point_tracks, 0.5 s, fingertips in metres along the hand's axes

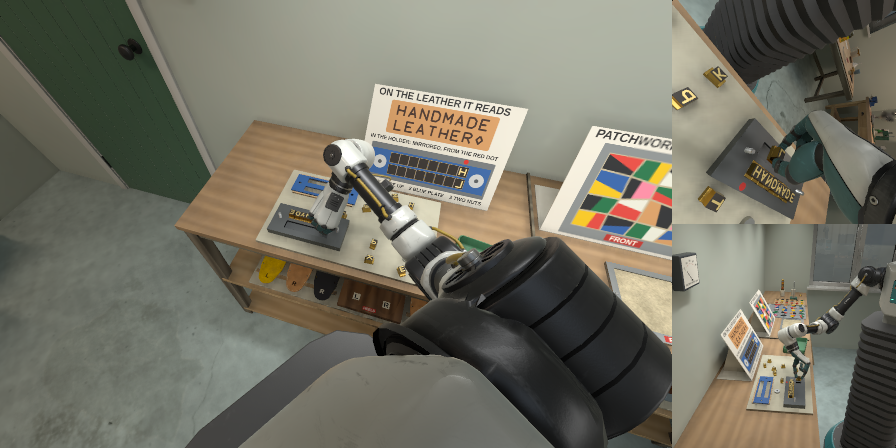R -34 5 808, -32 33 89, -29 85 -43, 6, tips 15 31 124, 16 59 126, 7 45 63, -10 43 56, -22 42 51. Base. Head -38 55. Camera 739, 0 -57 -82
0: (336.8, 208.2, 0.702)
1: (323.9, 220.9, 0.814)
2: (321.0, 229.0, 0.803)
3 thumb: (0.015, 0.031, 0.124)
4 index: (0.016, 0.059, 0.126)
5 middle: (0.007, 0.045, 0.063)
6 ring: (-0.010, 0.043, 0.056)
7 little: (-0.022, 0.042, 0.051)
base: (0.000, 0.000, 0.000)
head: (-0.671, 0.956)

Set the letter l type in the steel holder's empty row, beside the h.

0: (337.4, 209.5, 0.710)
1: (323.7, 223.6, 0.819)
2: (321.5, 229.8, 0.810)
3 thumb: (0.015, 0.038, 0.122)
4 index: (0.017, 0.052, 0.123)
5 middle: (0.007, 0.045, 0.064)
6 ring: (-0.010, 0.043, 0.057)
